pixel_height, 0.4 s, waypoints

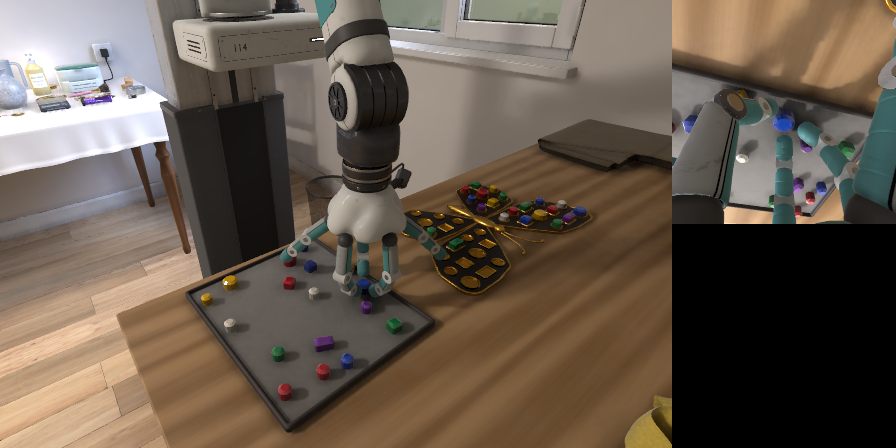R 33 358 445, 0 100 0, 0 0 -100, 29, tips 0 -22 146, 113 -37 129, 13 18 147, -13 18 146, -113 -37 129. Camera 385, -1 52 86, 100 2 0

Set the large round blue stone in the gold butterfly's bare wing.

R363280022500500500498t500502500i500500500m499498500r501499500l500500500
